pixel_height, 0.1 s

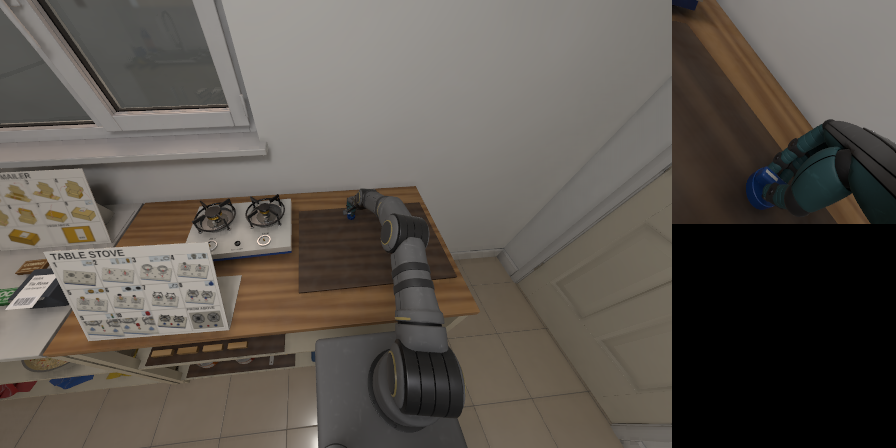R 68 718 696, -1 100 3, -27 -3 96, 7, tips 13 28 104, 20 47 106, 5 48 105. Base. Head -6 49. Camera 755, 0 75 66, 100 0 0

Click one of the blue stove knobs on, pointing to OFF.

R351206074500500500493t502516494i498491497m500494497
